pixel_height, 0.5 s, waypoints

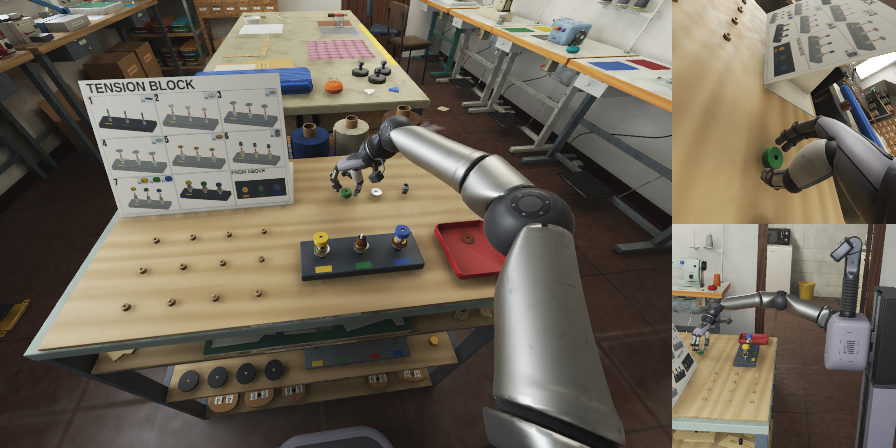R 27 435 528, -2 100 1, -88 -2 47, 34, tips 12 16 104, 20 63 105, 5 63 105, -8 33 55. Base. Head -7 47. Camera 471, 0 73 68, 100 0 0

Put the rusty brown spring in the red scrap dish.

R352193091500490500490t500504500i500496500m500496500r500500500 B500500500
